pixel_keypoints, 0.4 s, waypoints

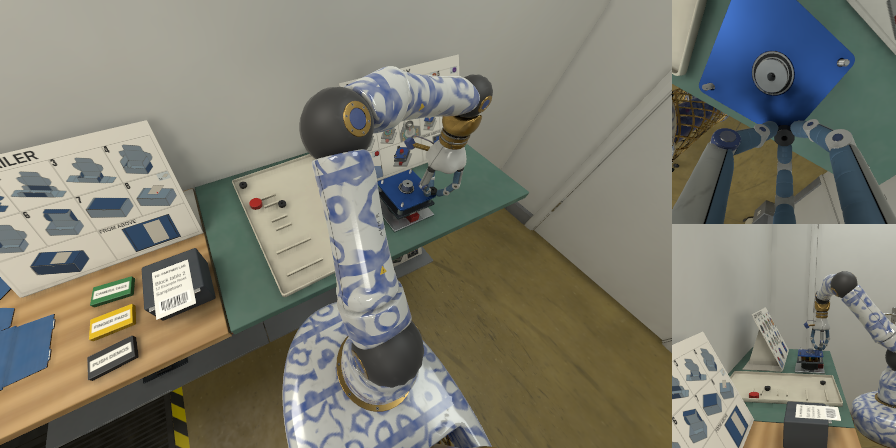R 258 -92 710, 0 60 80, 85 -42 32, 18, tips 0 -17 146, 15 9 147, -15 10 147. Base. Camera 612, 0 -60 -80

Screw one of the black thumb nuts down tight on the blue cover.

R610392500591446512599449488t500509496i489494495m510492495 B500500500
